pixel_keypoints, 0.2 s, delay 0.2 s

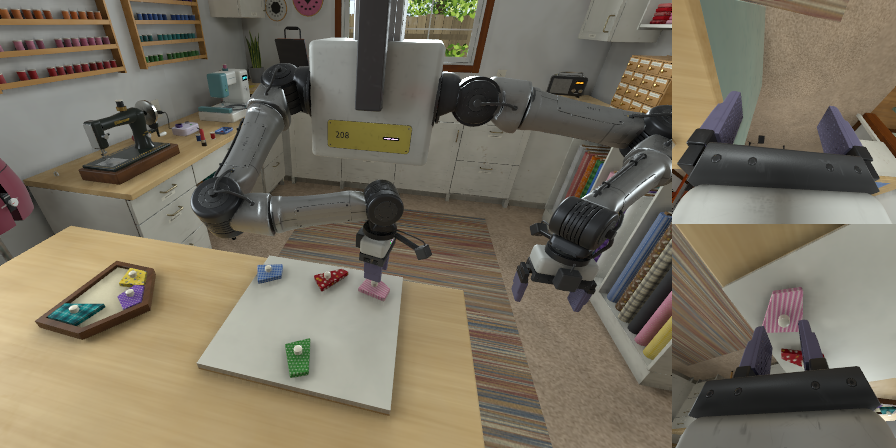R 92 103 731, -1 85 53, -43 48 -77, 36. L 420 144 639, -1 84 54, 97 14 -20, 94. Base. Camera 1398, 1 -84 -54

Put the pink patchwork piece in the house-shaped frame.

R541519526540575510536588538 L731534500 B500500500
